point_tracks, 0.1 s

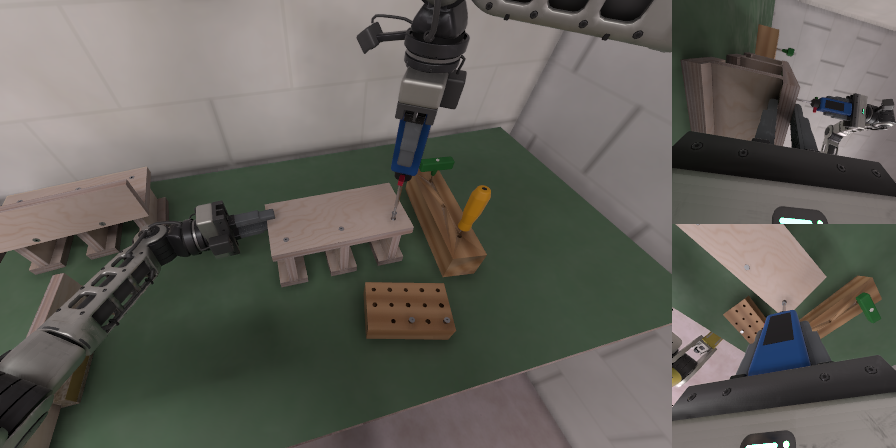R 111 -116 435, -2 64 77, 34 -72 61, 42. L -132 -9 569, 95 -23 19, 0 -64 -77, 18. Base. Head 0 50. Camera 536, 0 -65 -76
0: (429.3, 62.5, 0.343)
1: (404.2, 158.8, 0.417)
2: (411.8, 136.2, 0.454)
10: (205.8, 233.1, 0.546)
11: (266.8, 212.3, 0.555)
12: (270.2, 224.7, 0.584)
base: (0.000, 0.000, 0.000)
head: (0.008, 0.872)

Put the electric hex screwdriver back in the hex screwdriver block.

0: (425.2, 81.0, 0.362)
1: (403.3, 168.1, 0.439)
2: (410.3, 149.3, 0.470)
10: (206.0, 234.2, 0.550)
11: (267.6, 216.9, 0.565)
12: (269.4, 223.5, 0.581)
head: (0.010, 0.872)
